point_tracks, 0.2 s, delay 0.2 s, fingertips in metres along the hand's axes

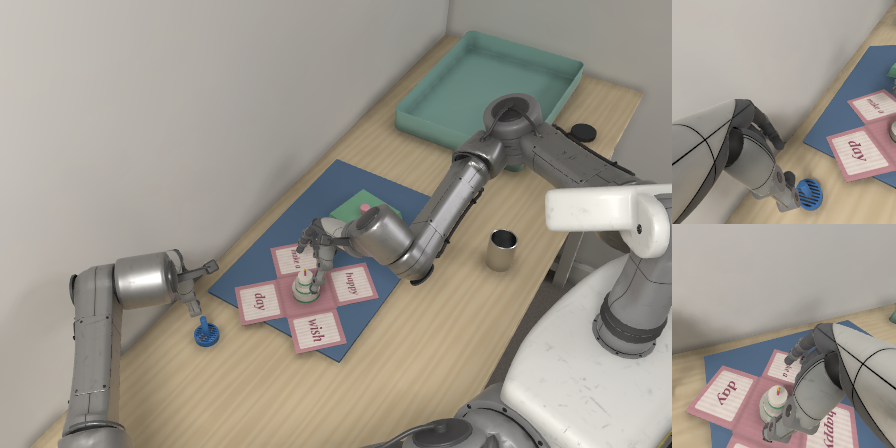R -55 79 1279, -45 70 56, -23 -69 68, 57, tips 10 0 134, 17 101 136, 7 47 81, -11 43 72. L -254 127 1203, 23 61 76, 41 65 -64, 19, tips 16 -26 122, 17 -75 123, 7 -47 81, -11 -43 72. Base. Camera 1850, -1 -70 -71
0: (334.0, 220.5, 1.212)
1: (310.0, 280.3, 1.253)
2: (301.8, 250.3, 1.306)
3 thumb: (0.010, 0.000, 0.134)
4 index: (0.017, 0.101, 0.136)
5 middle: (0.007, 0.047, 0.081)
6 ring: (-0.011, 0.043, 0.072)
10: (163.3, 256.3, 1.112)
11: (195.2, 302.6, 1.190)
12: (189.1, 286.9, 1.215)
13 thumb: (0.016, -0.026, 0.122)
14 index: (0.017, -0.075, 0.123)
15 middle: (0.007, -0.047, 0.081)
16 ring: (-0.011, -0.043, 0.072)
base: (0.000, 0.000, 0.000)

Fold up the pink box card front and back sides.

0: (348.6, 203.1, 1.187)
1: (330.4, 260.5, 1.245)
2: (325.1, 238.8, 1.283)
3 thumb: (0.013, 0.016, 0.125)
4 index: (0.016, 0.083, 0.124)
10: (163.5, 256.1, 1.111)
11: (195.2, 302.5, 1.190)
12: (189.1, 286.7, 1.215)
13 thumb: (0.015, -0.026, 0.122)
